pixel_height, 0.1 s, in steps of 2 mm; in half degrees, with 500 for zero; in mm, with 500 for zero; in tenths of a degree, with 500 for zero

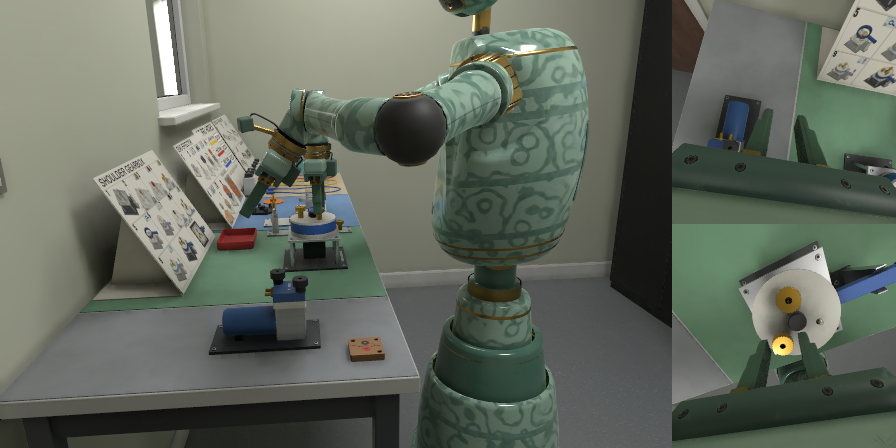R -50 303 1202, 0 100 0, 12 0 99, 35. L -169 230 921, -57 82 -1, -2 0 100, 28. Base. Camera 1268, -1 28 96, 100 3 0

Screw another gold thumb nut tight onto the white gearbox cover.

R318206482500500501470 L248207519 B500500500
